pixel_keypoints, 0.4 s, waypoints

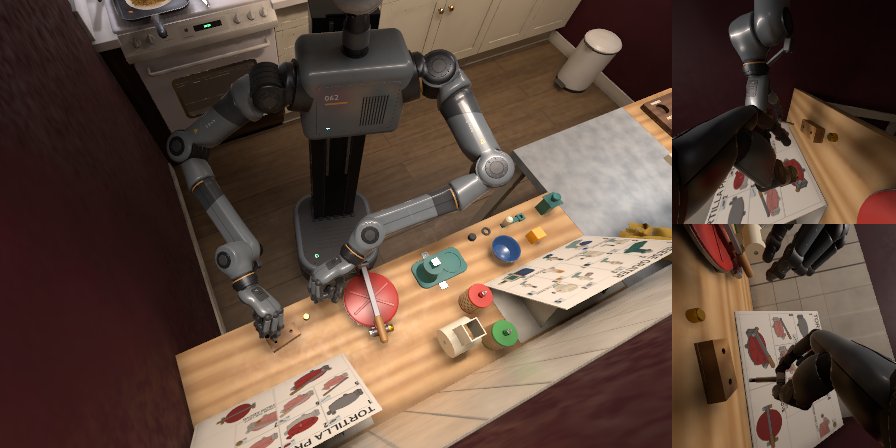R -176 286 920, -7 96 26, 86 19 -48, 5, tips 16 31 123, 25 61 125, 6 45 64, -14 43 56. L -28 200 949, -3 92 40, 96 -8 26, 17, tips 16 -23 123, 26 -70 125, 6 -43 74, -13 -40 67. Base. Camera 1070, 4 -45 -89

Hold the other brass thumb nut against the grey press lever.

R429592442426656442431660445t502511497i499489496m500500500r500500500 L474561562475621540465621546t500500500i500500500m500500499r500500500 B500500500
